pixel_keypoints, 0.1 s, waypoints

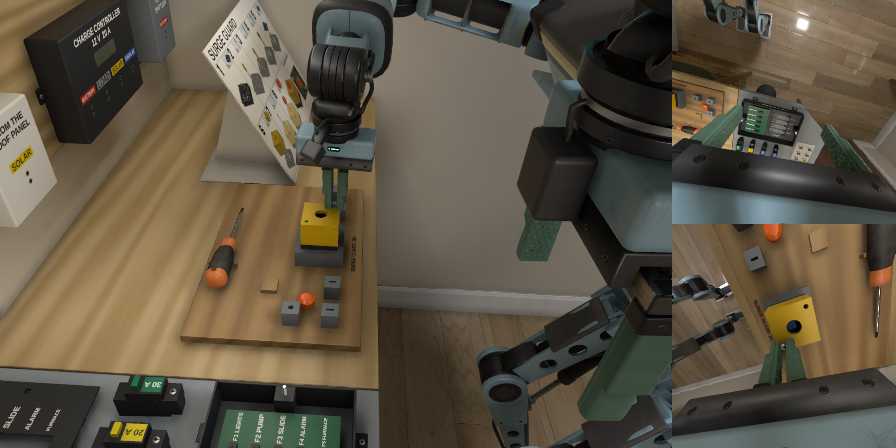R -2 -37 809, -2 78 62, -99 -11 11, 8. L 137 51 307, -2 79 62, -1 62 -79, 110. Base. Camera 578, 2 -79 -62

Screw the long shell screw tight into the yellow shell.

R500362501502468495493459506 L806356500 B499500500
